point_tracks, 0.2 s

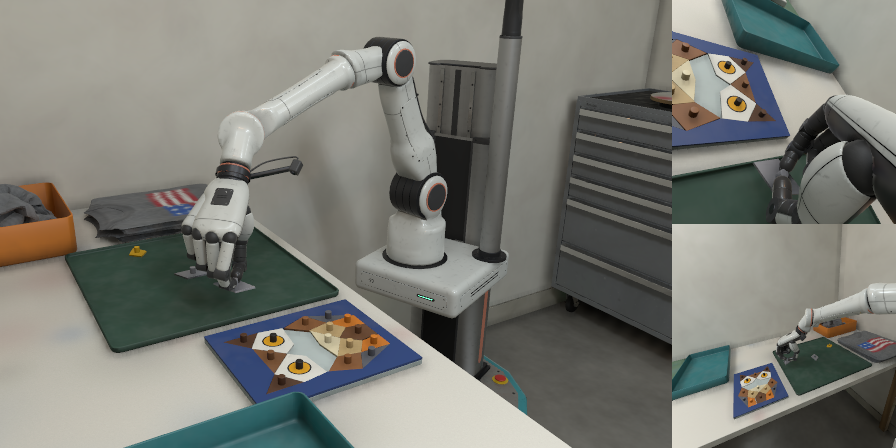R -191 114 1191, -2 95 31, -21 30 -93, 0, tips 25 51 155, 26 80 157, 9 64 92, -14 60 82, -31 59 74. Base. Camera 575, 1 -94 -35
0: (228.7, 222.9, 1.154)
1: (233.0, 282.8, 1.201)
2: (229.1, 287.0, 1.182)
3: (0.025, 0.051, 0.155)
4: (0.026, 0.080, 0.157)
5: (0.009, 0.064, 0.092)
6: (-0.014, 0.060, 0.082)
7: (-0.031, 0.059, 0.074)
base: (0.000, 0.000, 0.000)

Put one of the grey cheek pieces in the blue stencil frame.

0: (245.1, 229.8, 1.125)
1: (248.1, 291.3, 1.171)
2: (242.9, 295.4, 1.152)
3: (0.025, 0.055, 0.153)
4: (0.027, 0.076, 0.155)
5: (0.009, 0.063, 0.093)
